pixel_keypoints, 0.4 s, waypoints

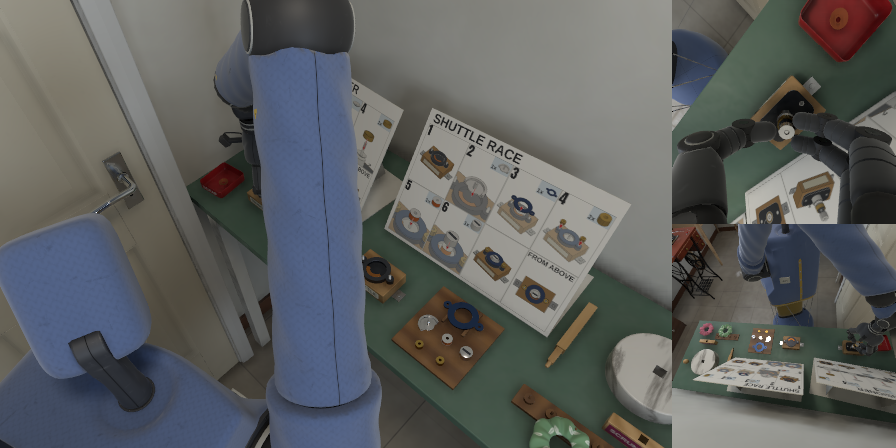R -164 -97 1234, 6 64 76, 7 -76 64, 18, tips 0 -21 159, 15 19 160, -15 20 160. Base. Camera 930, -6 -65 -76

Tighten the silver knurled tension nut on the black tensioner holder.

R423383500431444503433434497t500505500i500492500m500492500 B500500500
